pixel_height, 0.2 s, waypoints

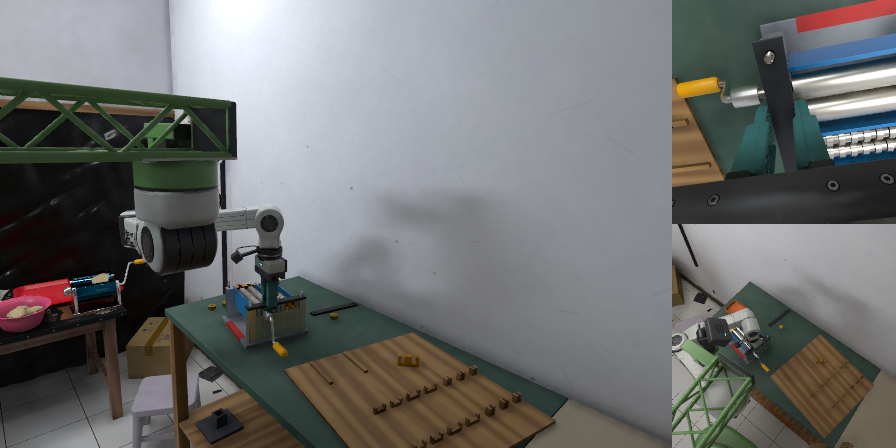R -167 444 1046, 0 100 0, -54 0 84, 21. Base. Camera 569, 1 21 98, 100 -4 0

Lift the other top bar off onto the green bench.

R269295136500500500479 B500500500
